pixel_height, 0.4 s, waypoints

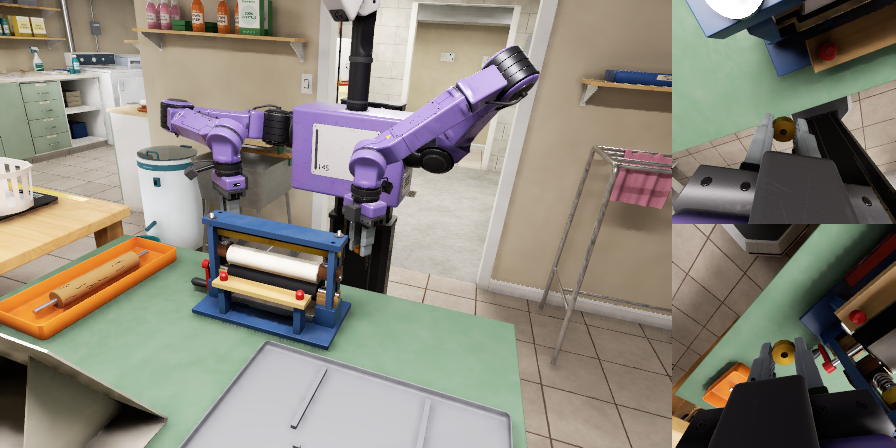R -246 429 973, 0 100 0, 59 0 -81, 27. L 84 435 866, -1 100 0, -64 0 77, 27. Base. Camera 586, 2 40 92, 100 -6 0

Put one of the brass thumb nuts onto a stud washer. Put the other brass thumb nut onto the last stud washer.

R223191246500394500491 L357216235501394500491 B500500500
